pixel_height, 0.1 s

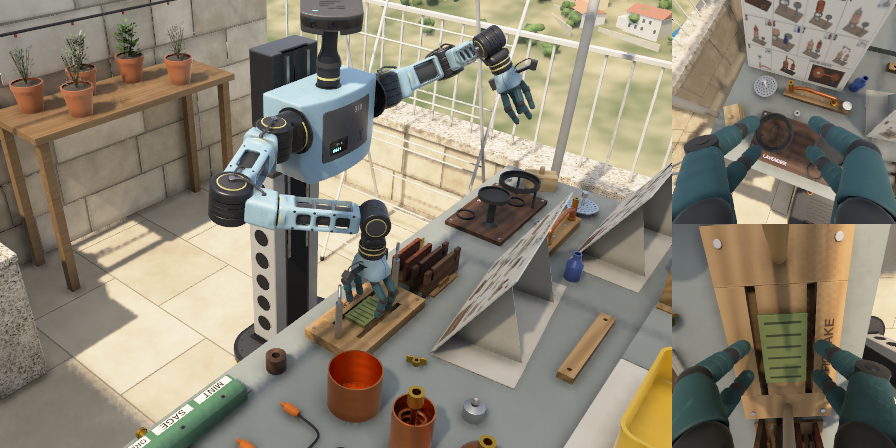R 101 945 1192, 0 100 1, -75 -1 66, 65, tips 19 -42 130, 19 39 131, -19 40 131, -19 -42 130. L 541 685 1720, 53 83 -16, -35 5 -93, 50, tips 19 33 131, 19 -33 131, -19 -33 131, -19 33 131. Base. Camera 1008, 1 53 85, 100 -3 0

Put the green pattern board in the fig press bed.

R367297069500500500498t500502501i500499500m500500500r500502500 L523111323500500500501t500501500i500500500m500500500r500500500 B500500500
